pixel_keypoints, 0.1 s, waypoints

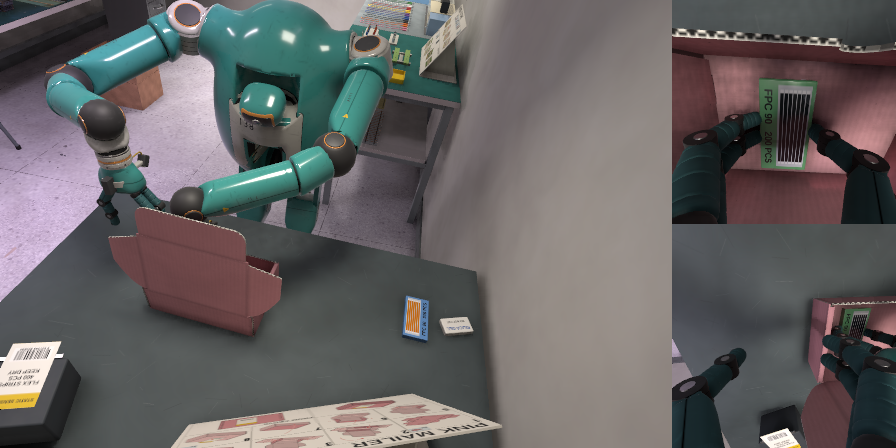R -432 -2 841, -6 79 61, 98 16 -12, 84, tips 0 -51 146, 12 50 147, -12 49 147. L -299 136 880, -13 72 68, 97 24 -8, 49, tips 0 35 145, 12 -32 146, -12 -31 146. Base. Camera 1558, 12 -72 -68

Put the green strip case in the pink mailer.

R285425500278490500324503499t500500500i500500500m500501500 L362534500383594499353581500t500504500i500497500m500497500 B500500500
